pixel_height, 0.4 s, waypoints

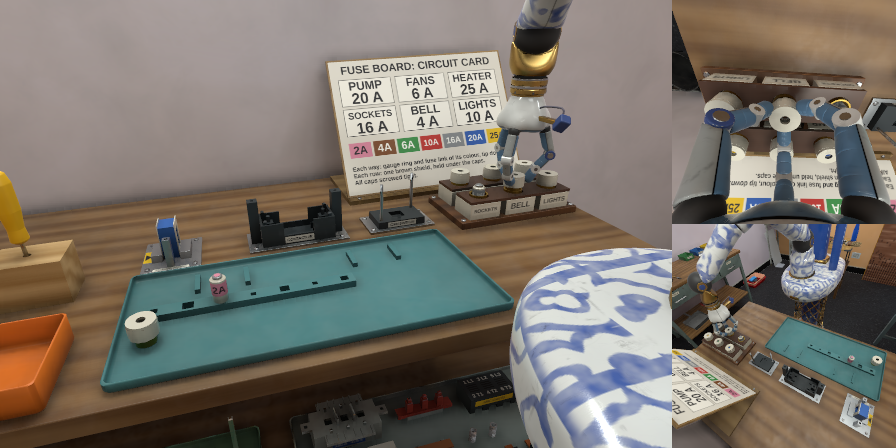R 331 289 807, -1 100 -1, -98 -1 20, 31, tips 0 -22 146, 21 12 146, -20 12 146. Base. Camera 371, -2 43 90, 100 4 0

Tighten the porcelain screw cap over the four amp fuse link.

R514175079499603500486t500518491i476487486m524486486 B500499500
